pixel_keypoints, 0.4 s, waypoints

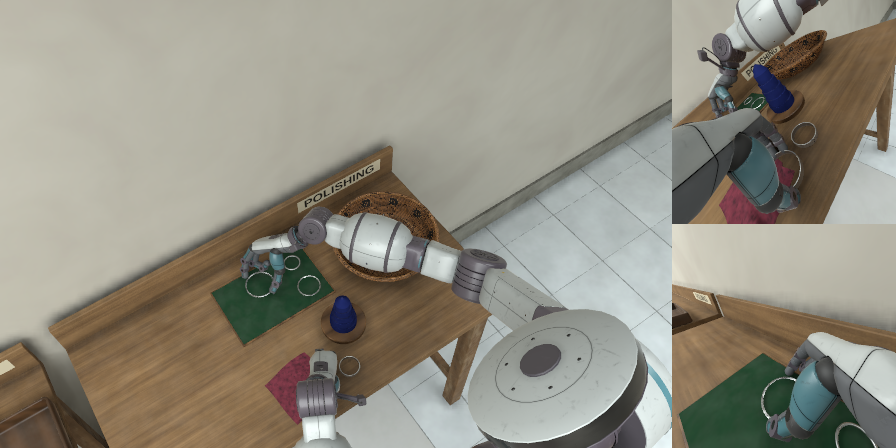R -217 159 1838, -26 88 39, -86 -40 33, 50, tips 21 10 153, 21 106 154, 9 55 93. L -21 409 1666, 3 56 83, 6 82 -56, 63, tips 22 -15 153, 30 -98 155, 5 -99 154. Base. Camera 1619, -4 -57 -82

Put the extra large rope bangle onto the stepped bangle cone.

R433527500431589502415575499t500509500i501490498m500499497 L489709500492754503490716498t503459491i499526495m501515497 B500500500
